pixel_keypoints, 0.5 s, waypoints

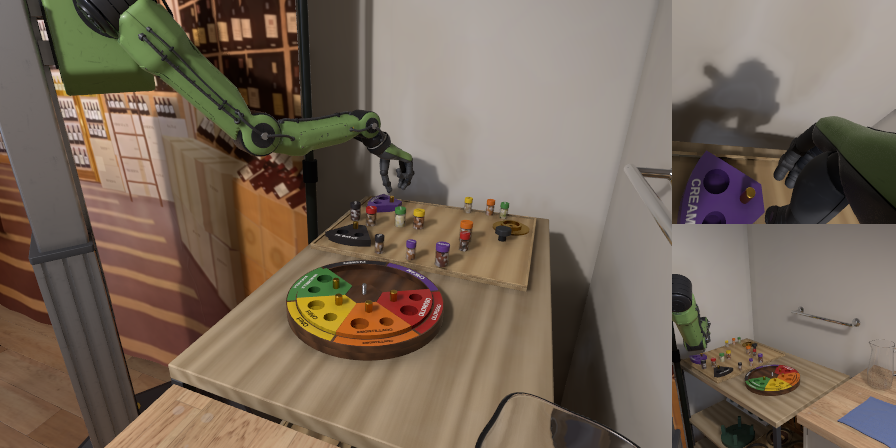R 170 -108 1193, 9 91 41, 87 -27 42, 27, tips 15 26 124, 23 68 125, 7 67 125, -10 40 66. Base. Camera 444, -2 -92 -38

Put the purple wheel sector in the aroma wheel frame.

R556377520548441513563436519t500499500i500499500m500500500r500501500
